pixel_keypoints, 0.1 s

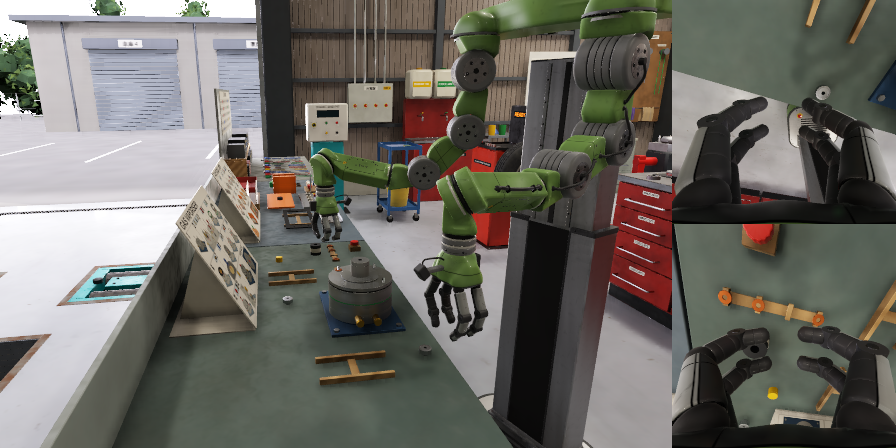R -32 52 1488, 1 96 26, 42 23 -88, 28, tips 18 -22 131, 18 22 131, -18 22 131, -18 -22 131. L 219 190 851, 1 96 28, -42 -25 87, 37, tips 19 27 146, 18 -26 147, -18 -26 147, -18 27 146. Base. Camera 519, -1 -96 -28

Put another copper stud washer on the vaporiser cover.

R489468536485516538493523535t500500500i500501500m500500500r500500500 L619560500604638503626660497t500500500i500499500m500500500r500500500 B500500500
